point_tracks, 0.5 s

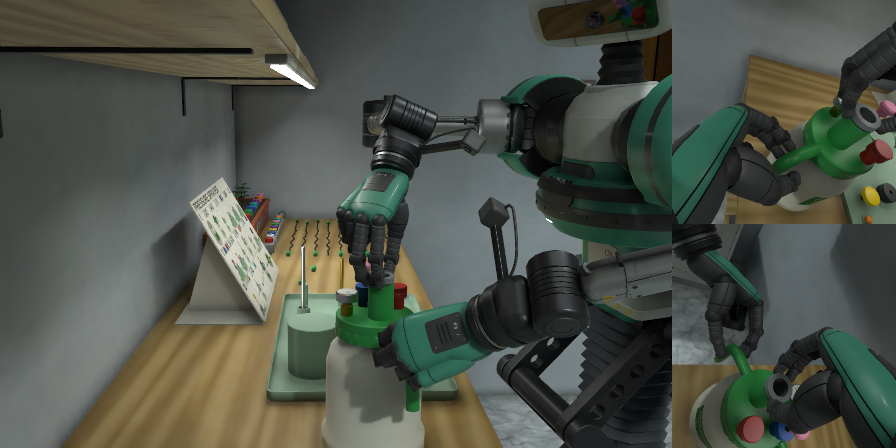R 59 66 792, 0 98 21, -53 18 -83, 26, tips 14 25 124, 23 66 125, 6 66 125, -10 43 56, -22 42 51. L 91 150 736, -5 40 91, 97 -20 14, 21, tips 15 -29 124, 24 -65 126, 6 -65 126, -10 -40 66, -22 -39 59. Base. Camera 474, 1 -98 -20
0: (381.6, 182.1, 0.767)
1: (388.2, 269.4, 0.811)
2: (371.9, 278.0, 0.773)
3: (0.014, 0.025, 0.124)
4: (0.023, 0.066, 0.125)
5: (0.006, 0.066, 0.125)
6: (-0.010, 0.043, 0.056)
7: (-0.022, 0.042, 0.051)
10: (429.2, 322.1, 0.626)
11: (426.2, 343.6, 0.739)
12: (393.9, 351.2, 0.733)
13: (0.015, -0.029, 0.124)
14: (0.024, -0.065, 0.126)
15: (0.006, -0.065, 0.126)
16: (-0.010, -0.040, 0.066)
17: (-0.022, -0.039, 0.059)
base: (0.000, 0.000, 0.000)

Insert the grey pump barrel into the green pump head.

0: (381.6, 181.8, 0.767)
1: (388.7, 268.8, 0.812)
2: (371.2, 278.0, 0.772)
3: (0.014, 0.024, 0.124)
4: (0.023, 0.068, 0.125)
5: (0.006, 0.067, 0.125)
6: (-0.010, 0.042, 0.056)
7: (-0.021, 0.041, 0.051)
10: (429.0, 322.2, 0.626)
11: (425.8, 343.7, 0.739)
12: (394.0, 351.2, 0.733)
13: (0.014, -0.029, 0.124)
15: (0.005, -0.064, 0.125)
16: (-0.010, -0.040, 0.065)
17: (-0.021, -0.039, 0.060)
